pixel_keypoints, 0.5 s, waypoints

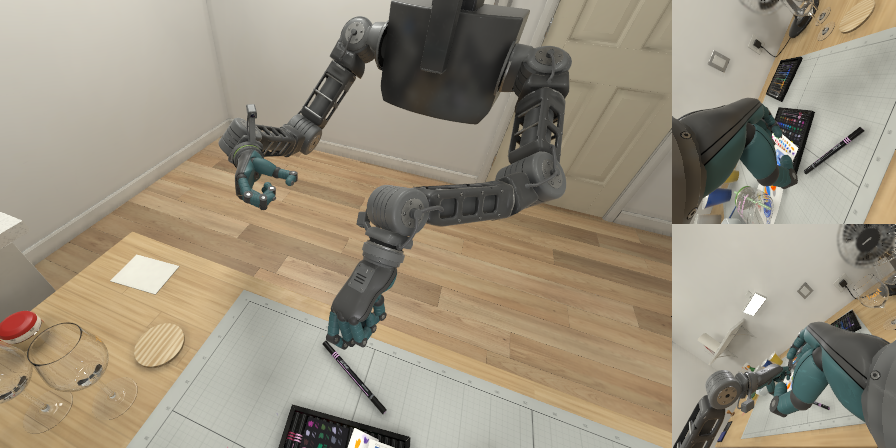R -91 -58 597, 87 42 -26, -48 55 -68, 26, tips 16 18 107, 17 75 108, 6 44 74, -10 40 66. L 43 189 548, 19 88 44, 76 -42 50, 20, tips 17 -23 106, 17 -71 108, 6 -44 74, -10 -40 66. Base. Camera 653, 3 -74 -67

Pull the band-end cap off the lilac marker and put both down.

R408484620458511620448529632t500500500i500500501m500500499r500500501 L507645649525707632512723640t500500500i500500500m500500501r501500500 B500500500
